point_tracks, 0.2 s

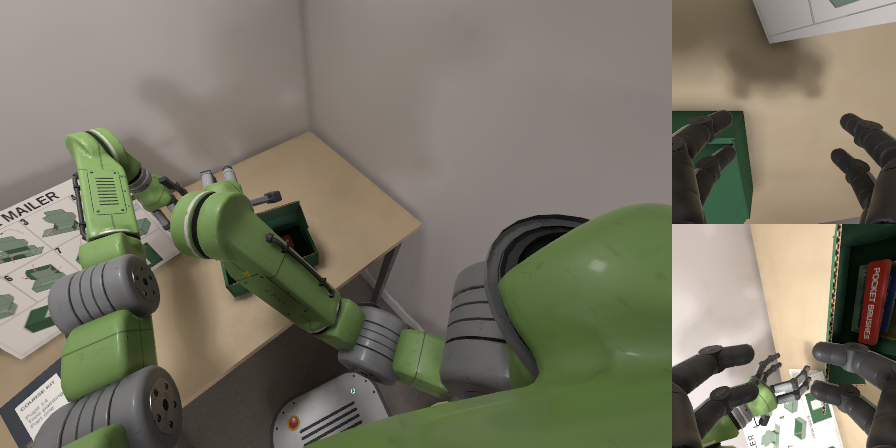R -216 -46 546, -30 -19 93, 26 93 27, 44, tips 18 -30 130, 18 30 131, -18 30 131, -18 -30 131. L -422 -28 732, 16 45 88, -42 -78 47, 94, tips 18 57 147, 18 -53 147, -18 -54 147, -18 54 147. Base. Camera 716, 0 -59 -81
0: (225.8, 209.0, 0.434)
1: (224.9, 186.0, 0.537)
2: (236.3, 215.4, 0.554)
3: (0.018, -0.030, 0.130)
4: (0.018, 0.030, 0.131)
5: (-0.018, 0.030, 0.131)
6: (-0.018, -0.030, 0.131)
10: (149.6, 189.0, 0.627)
11: (180.2, 198.0, 0.759)
12: (186.4, 229.3, 0.706)
13: (0.018, 0.057, 0.147)
14: (0.018, -0.053, 0.147)
15: (-0.018, -0.054, 0.147)
16: (-0.018, 0.054, 0.147)
base: (0.000, 0.000, 0.000)

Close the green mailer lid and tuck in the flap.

0: (226.7, 209.5, 0.432)
1: (225.4, 186.2, 0.536)
2: (236.7, 215.7, 0.553)
10: (174.6, 189.0, 0.663)
11: (200.6, 198.0, 0.793)
12: (206.6, 224.6, 0.748)
13: (0.018, 0.051, 0.147)
14: (0.018, -0.043, 0.147)
15: (-0.018, -0.043, 0.147)
16: (-0.018, 0.043, 0.147)
